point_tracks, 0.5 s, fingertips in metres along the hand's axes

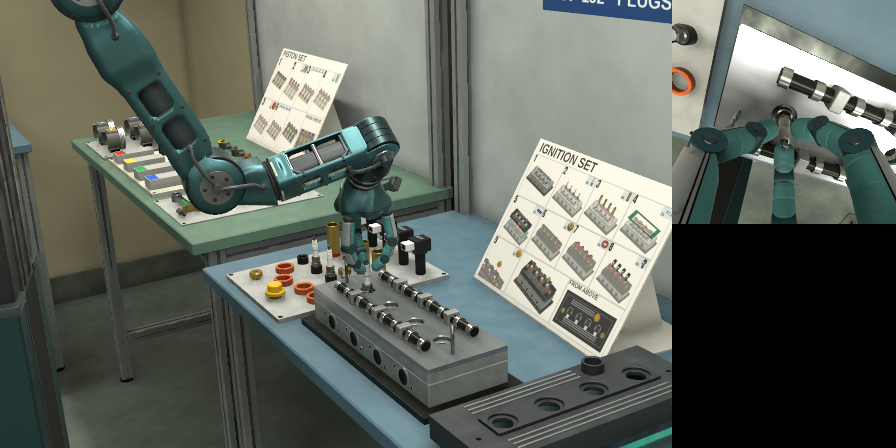R 54 67 1637, 7 94 32, 34 28 -90, 15, tips 0 -15 153, 14 8 153, -14 8 153. Base. Camera 715, -6 -94 -33
0: (361.7, 195.8, 1.598)
1: (362.2, 258.3, 1.652)
2: (369.4, 264.7, 1.621)
3 thumb: (0.000, -0.015, 0.153)
4 index: (0.014, 0.008, 0.153)
5 middle: (-0.014, 0.008, 0.153)
base: (0.000, 0.000, 0.000)

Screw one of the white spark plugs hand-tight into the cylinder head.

0: (362.8, 195.1, 1.598)
1: (367.0, 258.9, 1.645)
2: (364.8, 263.1, 1.627)
3 thumb: (0.000, -0.001, 0.146)
4 index: (-0.004, -0.002, 0.143)
5 middle: (0.004, -0.003, 0.142)
